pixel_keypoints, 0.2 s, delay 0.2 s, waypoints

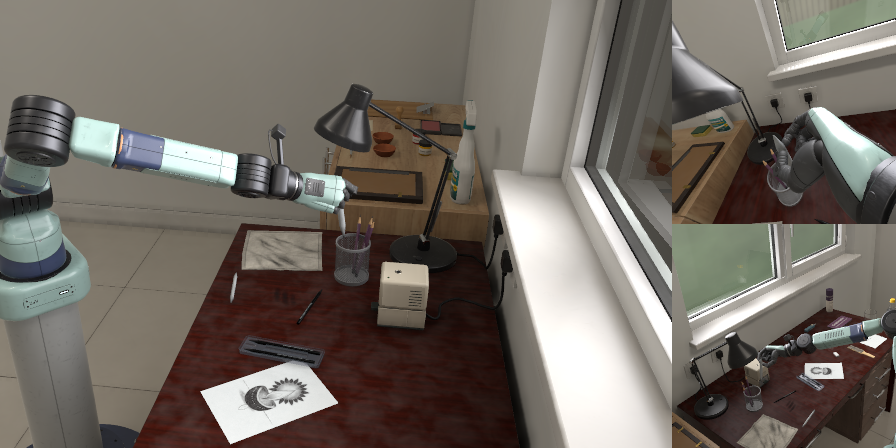R 8 -64 1474, 31 18 94, 94 6 -32, 2, tips 18 33 107, 19 57 108, 6 45 63, -10 43 56, -22 42 51. Camera 1620, 3 -88 -47

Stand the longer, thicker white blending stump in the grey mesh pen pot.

R490441519505452517512453519t501508496i501491495m500500501r500500500l500500500
